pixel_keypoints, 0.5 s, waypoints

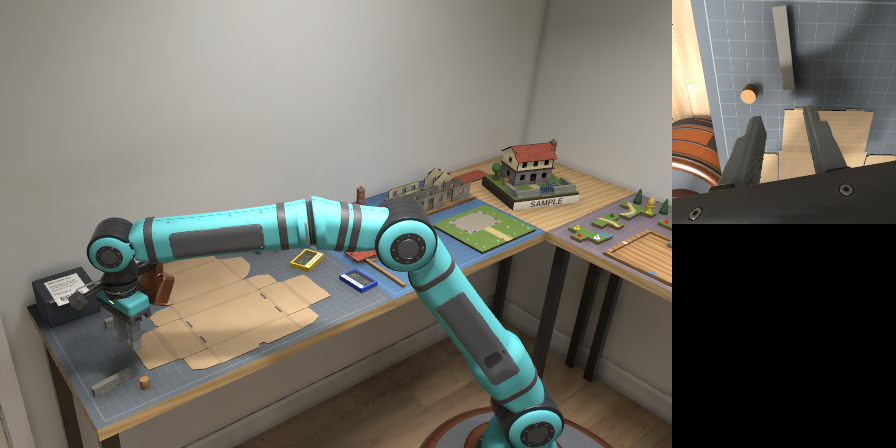R -422 236 1323, -2 88 48, -78 -31 54, 34. Base. Camera 942, 3 -88 -47

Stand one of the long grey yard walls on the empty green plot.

R267644503282725501269705503 B500500500
